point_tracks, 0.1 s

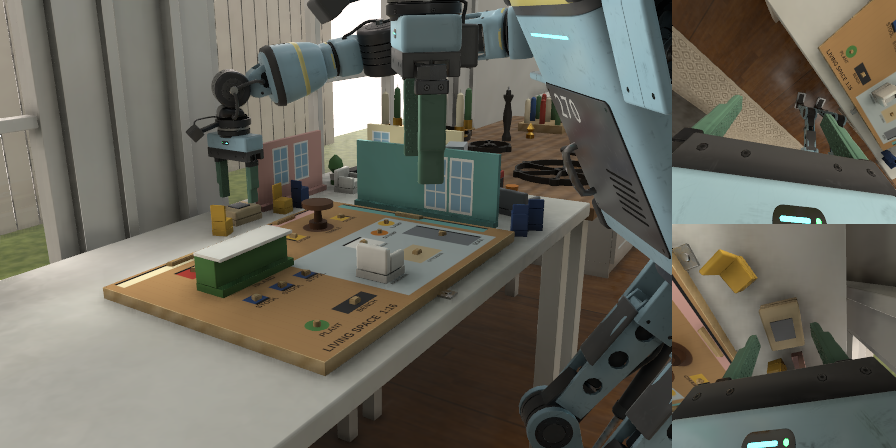R -196 -61 1350, 3 95 30, -78 -17 60, 71. L 78 -62 609, 3 96 29, 0 -29 96, 110. Base. Camera 393, -3 -95 -30
0: (233.1, 133.1, 1.315)
1: (253.5, 195.9, 1.323)
2: (222.0, 189.6, 1.378)
10: (422.5, 15.4, 0.575)
11: (413.1, 141.6, 0.672)
12: (430.6, 169.5, 0.547)
base: (0.000, 0.000, 0.000)

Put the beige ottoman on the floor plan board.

0: (233.2, 134.4, 1.315)
1: (253.5, 197.1, 1.324)
2: (222.1, 190.8, 1.378)
